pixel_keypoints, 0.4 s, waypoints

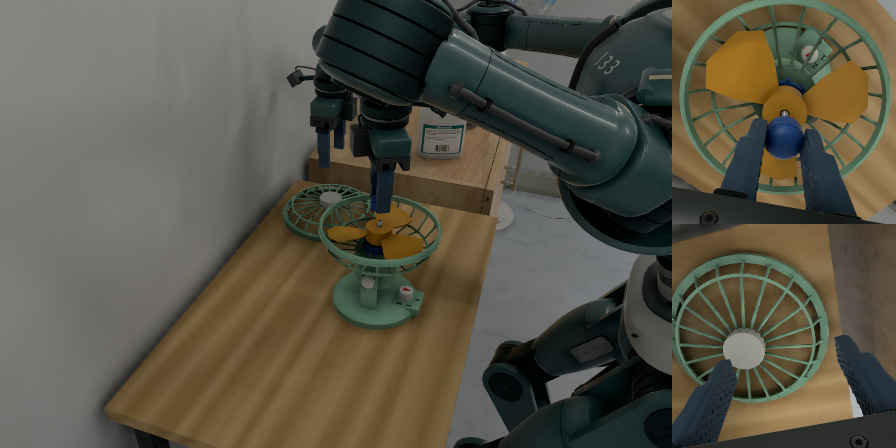R -8 -142 1140, -1 83 56, 34 -52 78, 74. L 65 -37 845, -1 83 55, 16 55 -82, 26. Base. Camera 633, 1 -83 -56

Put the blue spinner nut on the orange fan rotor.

L547357507545475520540464494 B500500500
